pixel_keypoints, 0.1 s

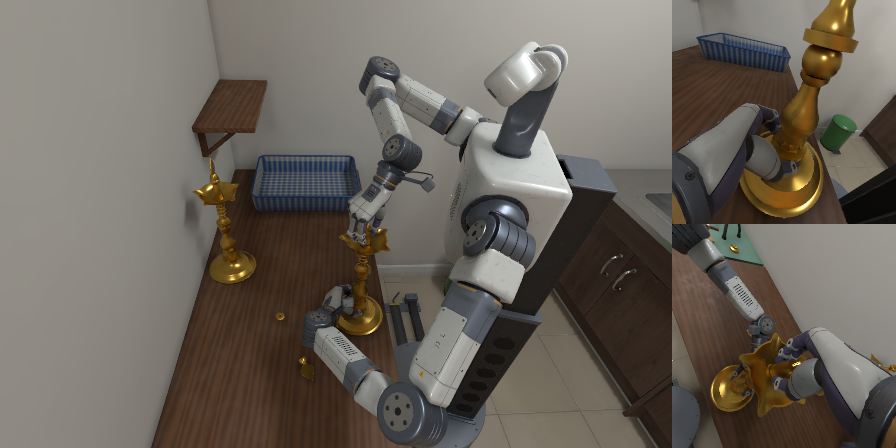R 76 32 898, -3 77 64, -78 38 -50, 17, tips 15 30 124, 24 62 126, 6 62 125, -10 43 56, -22 41 51. L 62 238 1072, 68 31 66, 30 70 -64, 41, tips 16 -17 124, 24 -77 125, 6 -70 126, -10 -43 56, -22 -42 51. Base. Camera 1721, 4 -76 -64

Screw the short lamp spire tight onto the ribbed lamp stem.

R533460502532516494525518511t501511497i498492497m500495498r500500500l501499501 L491605502522626505516607497t508466490i498515497m499517495r500501500l501500500 B500500500
